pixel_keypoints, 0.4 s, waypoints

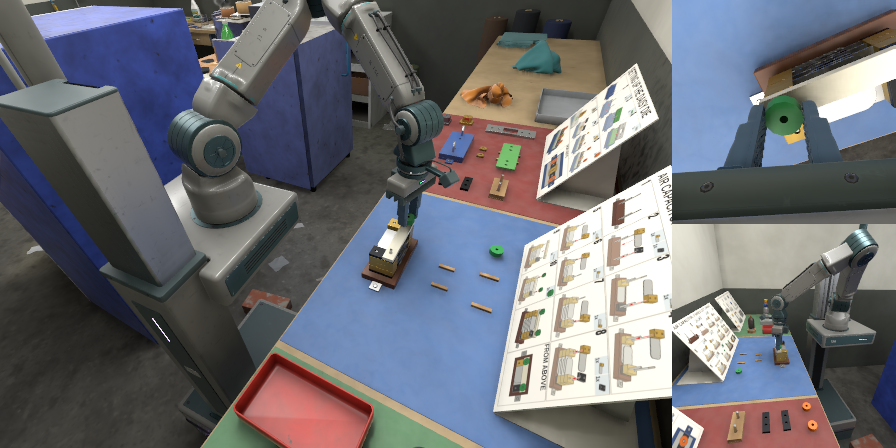R 164 -17 747, 6 75 66, -73 48 -48, 29. Base. Camera 588, -5 -75 -66

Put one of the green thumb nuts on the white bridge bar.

R575421501578488482563487519 B500500500
